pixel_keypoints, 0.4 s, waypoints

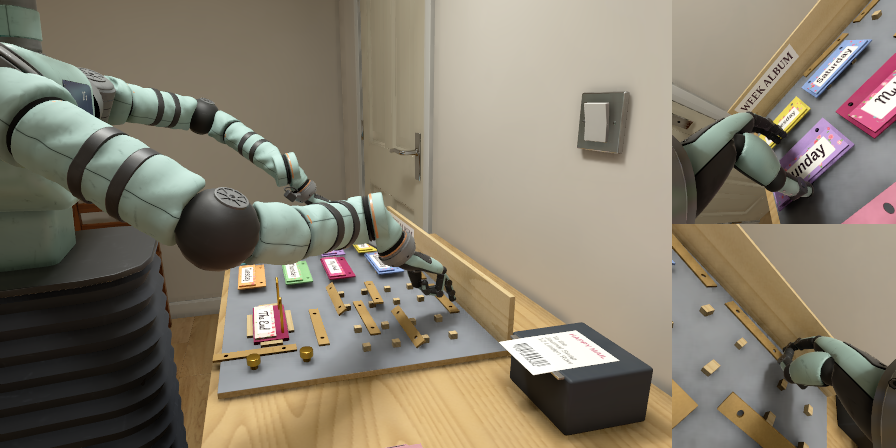R 161 143 797, 9 96 28, 98 -14 16, 0, tips 28 66 79, 24 92 102, 4 34 54. L -19 30 1163, 4 96 26, -98 9 -17, 67, tips 13 1 105, 18 -79 105, 4 -79 105. Base. Camera 392, -4 -96 -27

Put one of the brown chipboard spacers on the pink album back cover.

R587536507t500500500i501500500m500500500 L489447500474518499510513500t500500500i500500500m500500500 B500500500
